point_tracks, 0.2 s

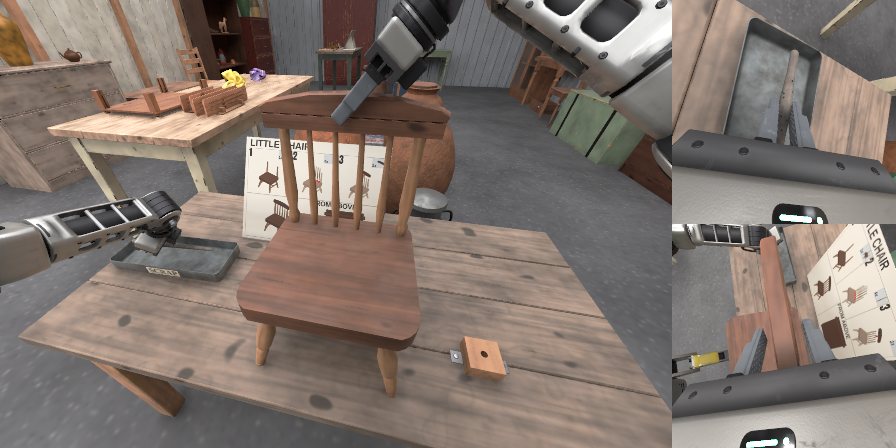R 14 -172 375, -63 52 58, 21 -60 77, 48. L -480 53 672, -54 40 74, 15 -82 55, 14. Base. Head 5 38. Camera 1112, 0 -79 -62
0: (407.9, 31.8, 0.305)
1: (339.9, 114.6, 0.349)
2: (348.0, 103.3, 0.401)
10: (158.0, 225.0, 0.583)
11: (160.6, 237.1, 0.681)
12: (153.6, 248.1, 0.662)
base: (0.000, 0.000, 0.000)
head: (0.088, 0.663)

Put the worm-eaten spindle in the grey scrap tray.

0: (420.1, 9.2, 0.291)
1: (347.5, 98.5, 0.334)
2: (354.9, 88.9, 0.386)
10: (161.6, 232.2, 0.595)
11: (162.3, 245.3, 0.690)
12: (158.4, 251.7, 0.678)
head: (0.090, 0.662)
